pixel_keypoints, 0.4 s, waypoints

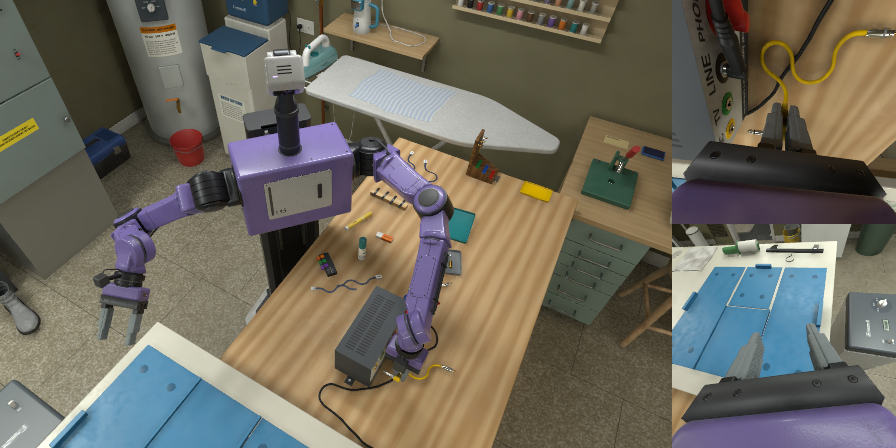R -517 266 1115, -17 98 -11, -98 -15 13, 60. L 172 397 1256, -5 72 69, 86 38 -34, 11. Base. Camera 1267, 0 -67 -74

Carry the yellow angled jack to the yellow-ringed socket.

R292591500 L561677507560717508552711505 B500500500
